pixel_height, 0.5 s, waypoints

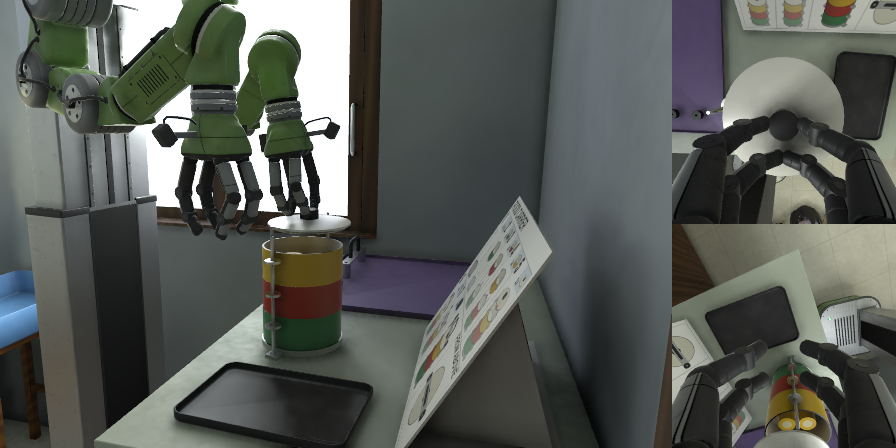R -159 136 699, 1 100 0, -81 0 59, 32, tips 19 -24 147, 18 24 147, -18 24 146, -18 -24 146. L -62 142 875, 15 99 -4, -26 1 -97, 25, tips 18 20 147, 18 -21 147, -18 -6 142, -18 5 142. Base. Camera 384, 0 19 98, 100 -1 0

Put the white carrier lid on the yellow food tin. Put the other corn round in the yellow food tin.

R211223249500491501499t499500500i500500500m500500500r500500500 L291225209499500500485t500482494i500526490m500510495r500490495 B500500500
